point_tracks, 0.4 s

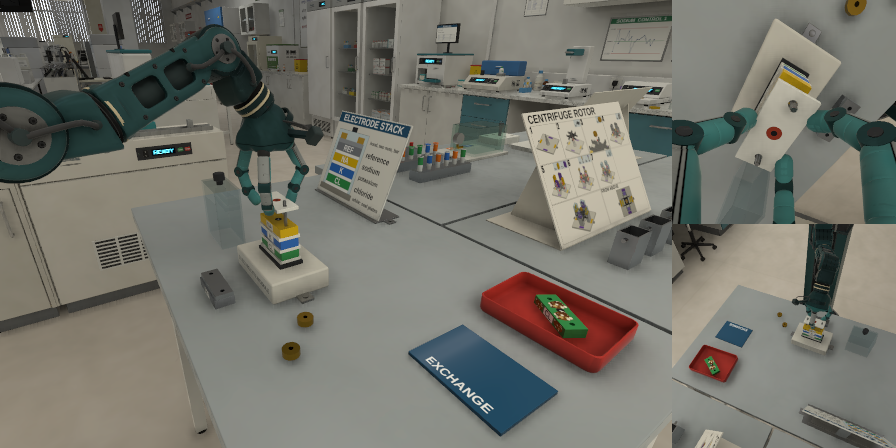R -112 -41 667, 0 91 42, -85 23 -48, 49, tips 0 -36 152, 27 16 151, -27 16 151. Base. Camera 385, 0 -91 -41
0: (264.5, 129.1, 0.617)
1: (288.2, 195.4, 0.684)
2: (251.2, 203.3, 0.651)
3: (0.000, -0.036, 0.152)
4: (0.027, 0.016, 0.151)
5: (-0.027, 0.016, 0.151)
base: (0.000, 0.000, 0.000)

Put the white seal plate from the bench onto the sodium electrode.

0: (263.9, 131.3, 0.618)
1: (284.3, 198.1, 0.681)
2: (255.4, 204.5, 0.655)
3: (0.000, -0.021, 0.148)
4: (0.023, 0.007, 0.149)
5: (-0.025, 0.007, 0.150)
